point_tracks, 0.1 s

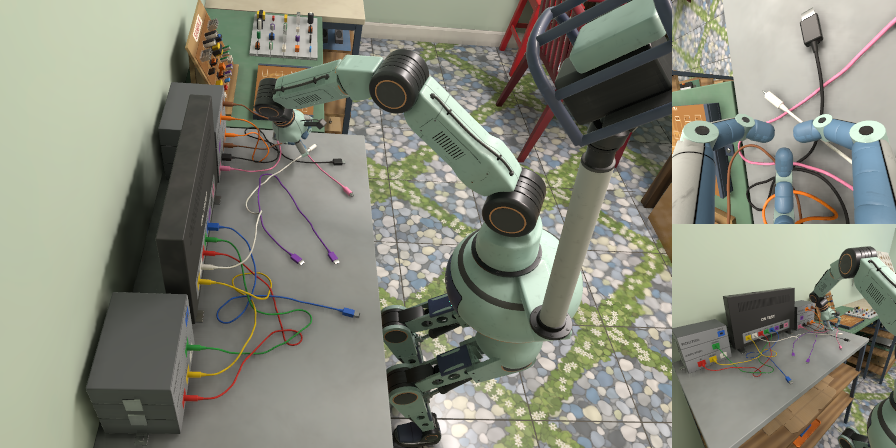R -98 -225 1673, 23 30 93, -58 81 -12, 22, tips 0 -19 132, 16 9 133, -17 10 133. Base. Camera 1123, 9 -68 -73
0: (286.9, 122.3, 1.562)
1: (304.2, 136.1, 1.676)
2: (295.4, 148.0, 1.671)
3: (0.000, -0.019, 0.132)
4: (0.016, 0.009, 0.133)
5: (-0.017, 0.010, 0.133)
base: (0.000, 0.000, 0.000)

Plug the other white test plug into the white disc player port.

0: (286.7, 124.0, 1.564)
1: (304.2, 137.0, 1.678)
2: (295.7, 149.2, 1.673)
4: (0.016, 0.009, 0.132)
